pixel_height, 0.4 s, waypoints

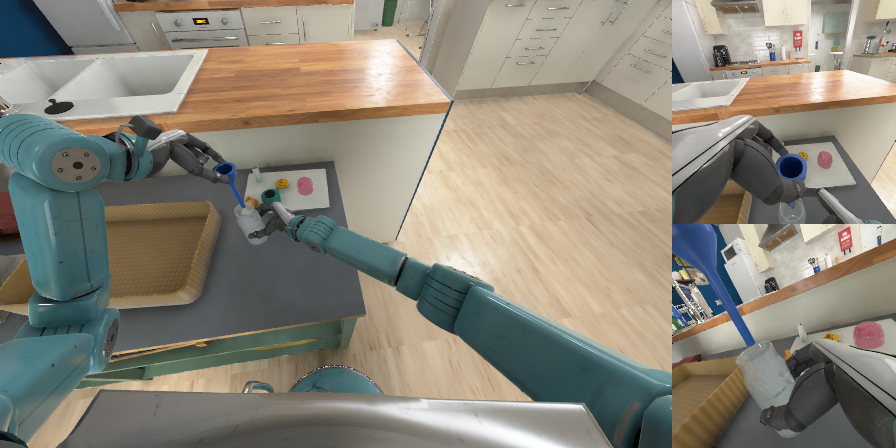R -223 501 357, -89 45 -11, -11 1 99, 50, tips 16 13 125, 22 78 125, 4 79 125. L -231 302 354, 56 80 23, 37 1 -93, 25, tips 16 -19 124, 16 -72 125, 6 -45 63. Base. Camera 562, 0 81 58, 100 0 0

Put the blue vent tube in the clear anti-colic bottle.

R254224059500500500485t506547484i498468491m501482495 L231189198500500500485t501487498i501512497m500500500
